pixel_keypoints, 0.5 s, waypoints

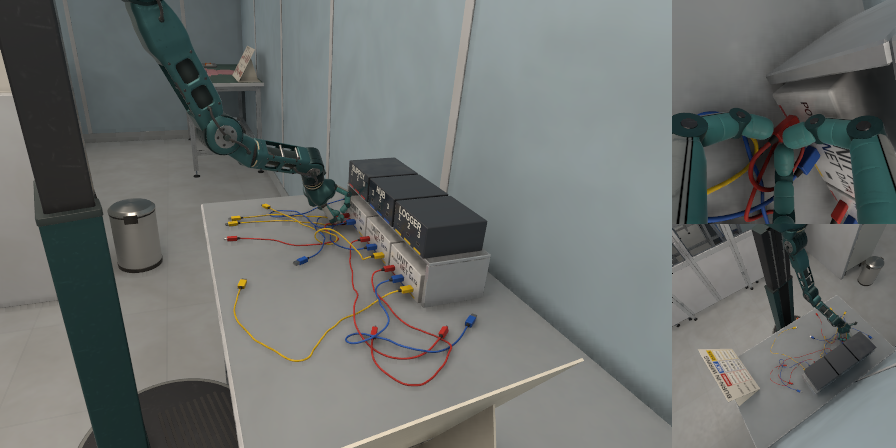R 23 -27 1405, 60 60 53, 66 0 -75, 14, tips 0 -20 137, 7 4 132, -15 9 136. Base. Camera 596, 3 -90 -42

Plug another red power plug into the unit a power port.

R481447499500484505512484493t500499499i527515508m497502500 B500500500
